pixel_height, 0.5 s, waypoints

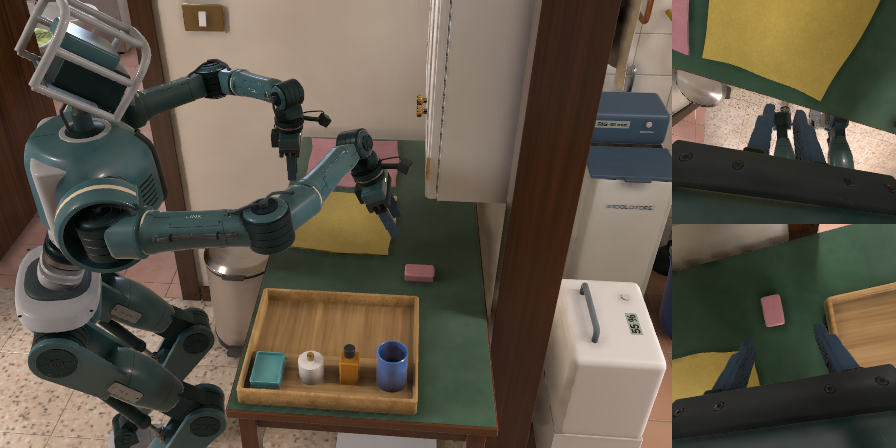R 112 941 1302, 42 91 -5, -9 -1 -100, 68. L -124 952 1532, 0 100 0, -2 0 -100, 23. Base. Camera 1116, -1 59 81, 100 2 0

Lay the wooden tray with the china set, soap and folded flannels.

R417265033500501500500 L292171164500500500499 B500500500
